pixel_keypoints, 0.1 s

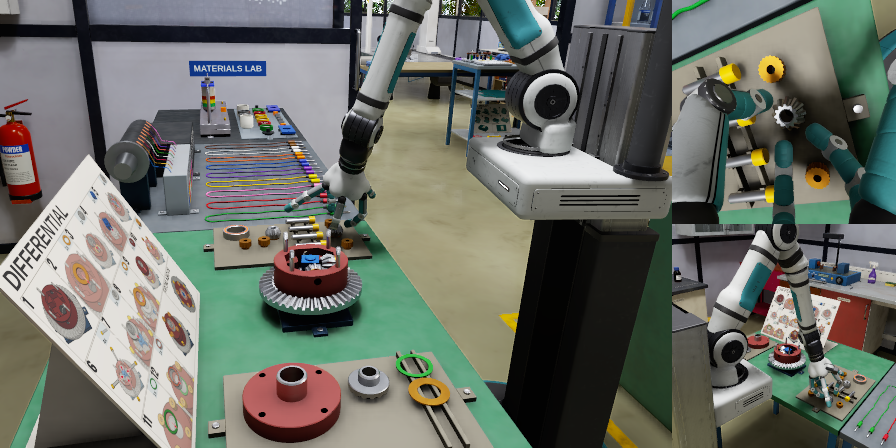R 3 -19 1285, -20 72 67, 43 68 -60, 42, tips 0 -29 147, 113 -36 129, 17 24 147, -17 23 147, -113 -37 129. Base. Camera 513, 2 -93 -37

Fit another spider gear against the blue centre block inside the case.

R511431500495478499505501502t500500500i500500500m500500500r500500500l500500500 B500500500
